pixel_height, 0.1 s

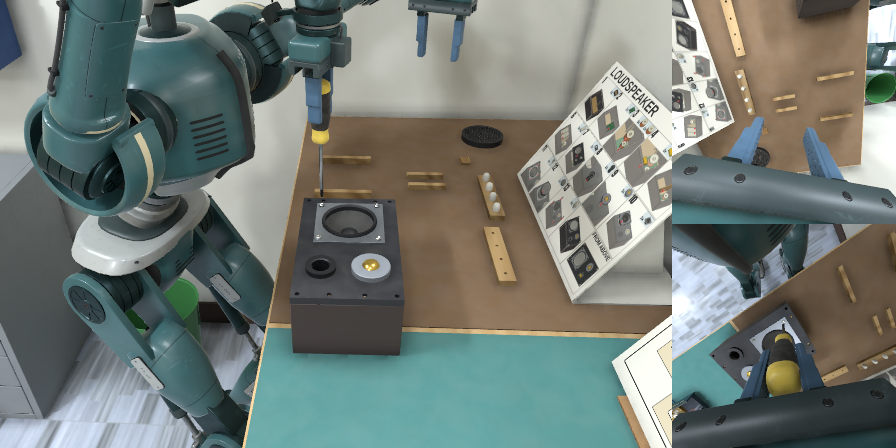R -24 365 833, 0 100 1, 37 -1 93, 29. L 187 346 1053, 1 100 -1, -90 1 43, 52. Base. Camera 656, 0 57 82, 100 0 0

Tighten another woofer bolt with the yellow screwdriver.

R321097312500485500471 L437050310 B500500500
